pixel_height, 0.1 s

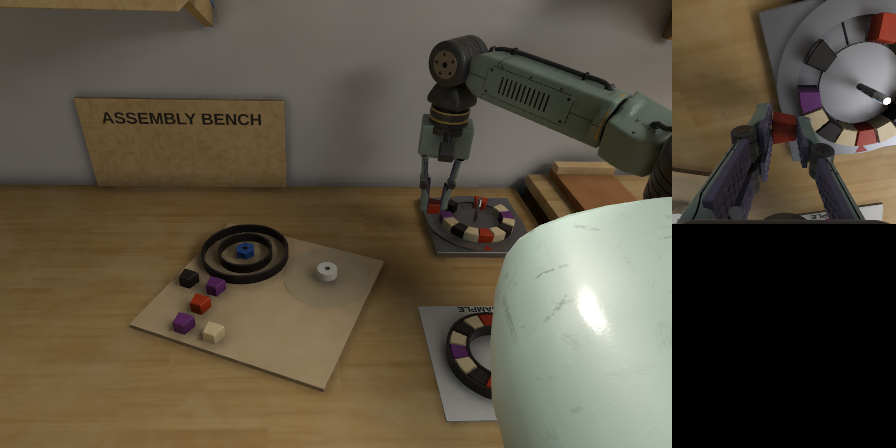R 193 470 772, 0 100 -1, 98 0 -17, 21. Base. Camera 543, 2 57 82, 100 -3 0

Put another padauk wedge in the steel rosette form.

R446190072501547500495
